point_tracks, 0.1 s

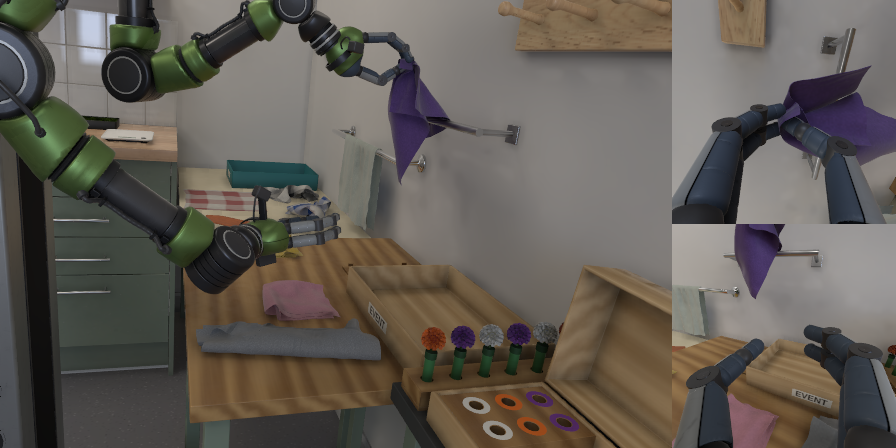R -24 -2 929, 81 -20 56, 58 11 -80, 44, tips 0 -31 145, 12 30 147, -12 30 147. L 131 -313 1028, 97 10 21, -16 95 26, 0, tips 0 5 143, 12 -7 145, -12 -7 145. Camera 455, 10 -95 -28
0: (260.3, 236.6, 0.862)
1: (311.1, 219.9, 0.955)
2: (331.6, 224.1, 0.904)
3: (0.000, -0.031, 0.145)
4: (0.012, 0.030, 0.147)
5: (-0.012, 0.030, 0.147)
10: (342.9, 50.4, 1.003)
11: (402.0, 66.3, 1.031)
12: (404.0, 55.7, 1.026)
13: (0.000, 0.005, 0.143)
14: (0.012, -0.007, 0.145)
15: (-0.012, -0.007, 0.145)

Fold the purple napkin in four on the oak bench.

0: (260.2, 236.5, 0.863)
1: (311.0, 219.9, 0.955)
2: (331.6, 224.0, 0.904)
10: (328.2, 48.1, 1.025)
11: (386.8, 65.6, 1.048)
12: (389.0, 55.0, 1.042)
13: (0.000, -0.005, 0.137)
14: (0.012, 0.002, 0.141)
15: (-0.012, 0.002, 0.141)
